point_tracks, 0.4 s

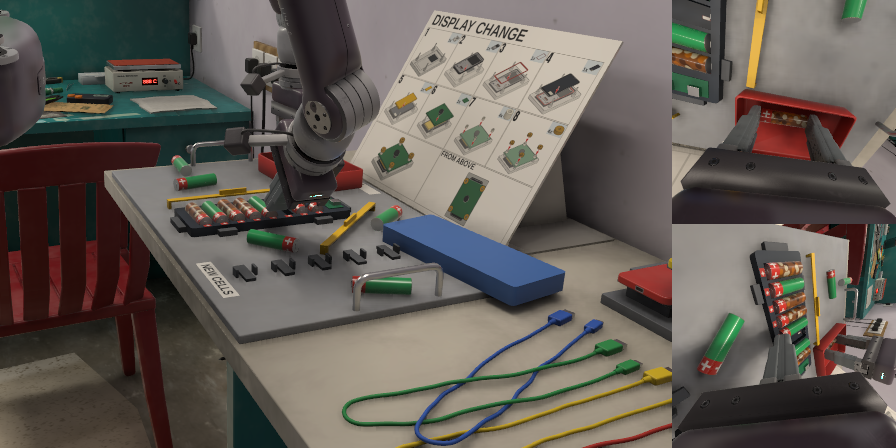R -74 -30 1012, -35 43 83, -27 -90 34, 0. L -58 -90 1218, -4 94 33, -52 -31 80, 64. Base. Camera 363, 4 -94 -33
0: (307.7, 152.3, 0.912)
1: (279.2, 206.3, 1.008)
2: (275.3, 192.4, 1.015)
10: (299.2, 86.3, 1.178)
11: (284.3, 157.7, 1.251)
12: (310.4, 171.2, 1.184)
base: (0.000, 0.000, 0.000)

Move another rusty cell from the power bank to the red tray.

0: (307.5, 153.4, 0.913)
1: (279.0, 207.2, 1.010)
2: (275.1, 193.3, 1.016)
10: (299.4, 85.7, 1.177)
11: (282.8, 156.5, 1.254)
12: (312.4, 171.6, 1.179)
